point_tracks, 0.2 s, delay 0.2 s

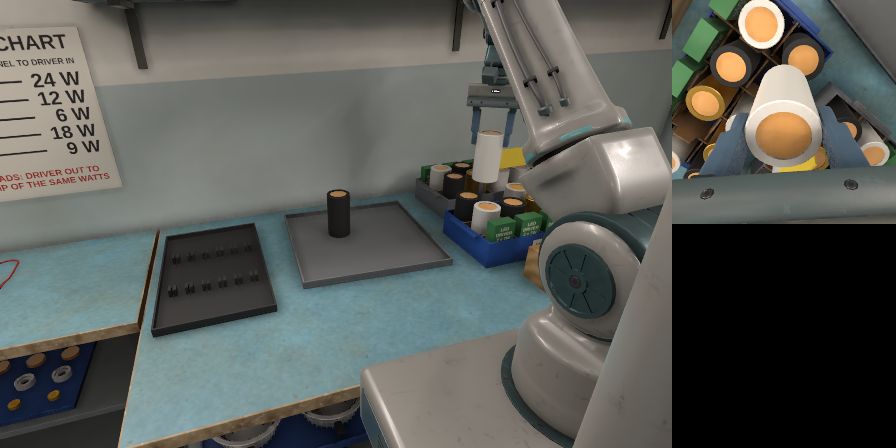R 342 -187 886, 3 89 45, -89 -18 42, 55. Base. Camera 486, -3 -89 -45
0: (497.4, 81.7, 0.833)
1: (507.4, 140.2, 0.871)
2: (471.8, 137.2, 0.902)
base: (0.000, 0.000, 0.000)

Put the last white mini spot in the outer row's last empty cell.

0: (507.4, 91.7, 0.858)
1: (514.4, 147.9, 0.898)
2: (484.1, 145.1, 0.925)
